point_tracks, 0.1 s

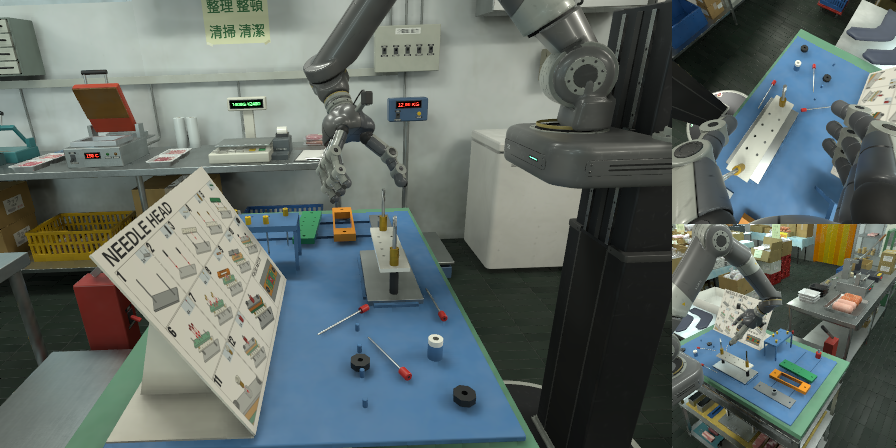R 66 -85 863, 32 90 -30, -87 16 -46, 123, tips 0 -77 176, 30 71 178, 0 70 178, -30 70 178. Base. Camera 458, -3 -94 -35
0: (348.5, 131.1, 0.898)
1: (396.4, 177.0, 0.896)
2: (336.9, 184.8, 0.830)
3: (0.000, -0.077, 0.176)
4: (0.030, 0.071, 0.178)
5: (0.000, 0.070, 0.178)
6: (-0.030, 0.070, 0.178)
base: (0.000, 0.000, 0.000)

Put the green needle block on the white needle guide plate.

0: (339.1, 122.0, 0.939)
1: (378.2, 169.4, 0.937)
2: (325.5, 175.1, 0.889)
3: (0.000, -0.069, 0.176)
4: (0.030, 0.058, 0.178)
5: (0.000, 0.058, 0.178)
6: (-0.030, 0.058, 0.178)
